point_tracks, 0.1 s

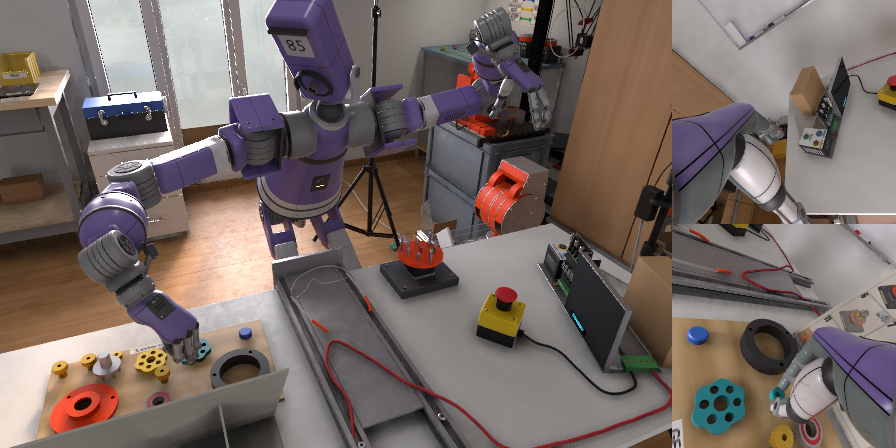R -273 238 850, 1 87 50, 90 21 -38, 5, tips 15 32 125, 15 60 126, 7 44 69, -10 41 61. L 430 -251 1130, 1 86 50, -69 -36 63, 96, tips 15 12 123, 21 -106 124, 4 -106 125, -13 -107 122. Base. Camera 688, -1 -87 -50
0: (171.2, 303.2, 0.790)
1: (178.3, 353.1, 0.855)
2: (188.9, 357.4, 0.846)
3: (0.015, 0.032, 0.125)
4: (0.015, 0.060, 0.126)
5: (0.007, 0.044, 0.069)
6: (-0.010, 0.041, 0.061)
10: (524.4, 66.6, 1.069)
11: (492.8, 113.2, 1.166)
12: (538.0, 123.8, 1.094)
13: (0.015, 0.012, 0.123)
14: (0.021, -0.106, 0.124)
15: (0.004, -0.106, 0.125)
16: (-0.013, -0.107, 0.122)
base: (0.000, 0.000, 0.000)

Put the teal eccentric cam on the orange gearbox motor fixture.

0: (174.2, 272.1, 0.768)
1: (182.2, 326.1, 0.832)
2: (191.0, 329.5, 0.824)
3: (0.016, 0.036, 0.123)
4: (0.016, 0.055, 0.124)
5: (0.007, 0.043, 0.069)
10: (524.4, 66.6, 1.070)
11: (492.8, 113.2, 1.166)
12: (538.1, 123.8, 1.094)
